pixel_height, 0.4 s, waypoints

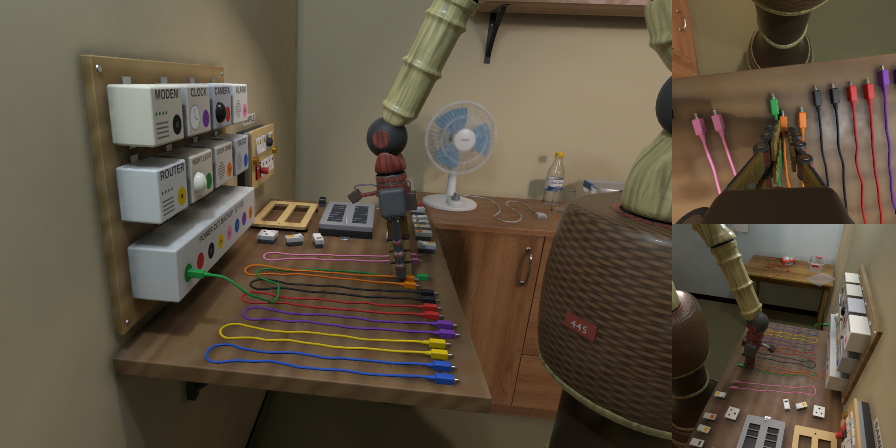R 155 378 874, 18 98 -10, -20 -6 -98, 11. Base. Camera 405, 1 31 95, 100 -4 0

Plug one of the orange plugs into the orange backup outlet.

R384205160500456499489 B500500500
